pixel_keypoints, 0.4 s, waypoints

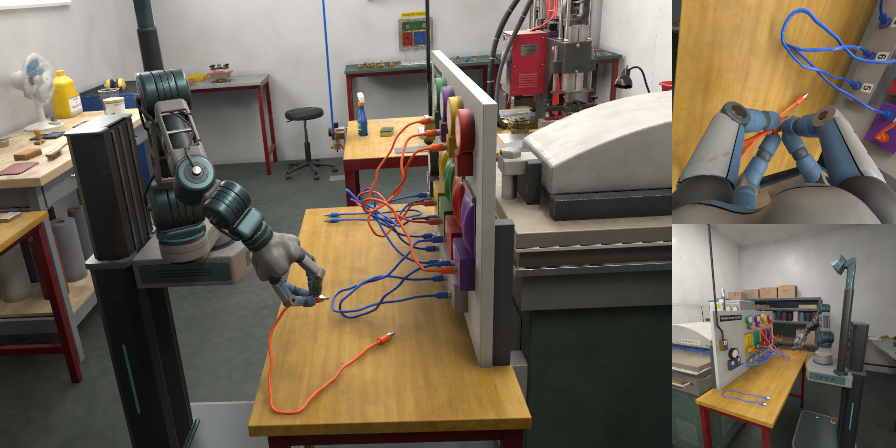R -48 141 1267, 60 68 43, 74 -26 -62, 9, tips 0 -19 155, 8 0 151, 0 9 151, -19 0 155. Base. Camera 1522, -7 -93 -36

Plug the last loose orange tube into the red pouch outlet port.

R445522530486581505490579505t500523486i476500481m500476481r536500474 B500500500
